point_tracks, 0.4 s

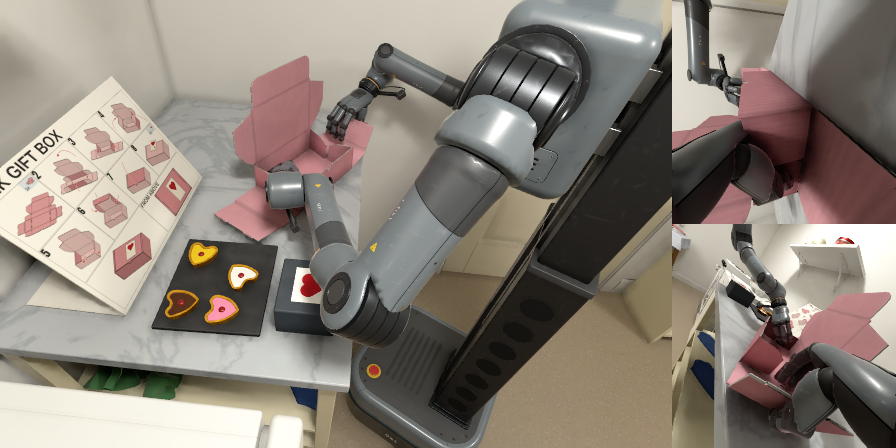R 30 -266 1105, -30 83 48, -62 21 -75, 38, tips 17 22 123, 26 74 124, 6 79 124, -15 79 121. L -164 -98 952, -67 7 74, -59 56 -58, 0, tips 14 -37 122, 24 -51 123, 6 -51 123, -13 -50 120. Base. Camera 646, 6 -70 -71
0: (358.3, 93.8, 1.048)
1: (350.7, 133.5, 1.127)
2: (338.9, 133.9, 1.083)
3: (0.017, 0.022, 0.123)
4: (0.026, 0.074, 0.124)
5: (0.006, 0.079, 0.124)
6: (-0.015, 0.079, 0.121)
10: (299.0, 177.3, 0.863)
11: (268.5, 187.0, 0.946)
12: (273.9, 183.1, 0.958)
13: (0.014, -0.037, 0.122)
14: (0.024, -0.051, 0.123)
15: (0.006, -0.051, 0.123)
16: (-0.013, -0.050, 0.120)
base: (0.000, 0.000, 0.000)

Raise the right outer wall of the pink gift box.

0: (344.2, 82.9, 0.981)
1: (341.3, 123.9, 1.069)
2: (331.1, 127.9, 1.032)
3: (0.017, 0.023, 0.123)
4: (0.027, 0.075, 0.124)
5: (0.006, 0.077, 0.124)
6: (-0.016, 0.079, 0.121)
10: (298.1, 182.9, 0.873)
11: (267.7, 191.6, 0.956)
12: (273.0, 187.7, 0.968)
13: (0.021, -0.064, 0.110)
14: (0.023, -0.037, 0.117)
15: (0.006, -0.045, 0.120)
16: (-0.013, -0.048, 0.119)
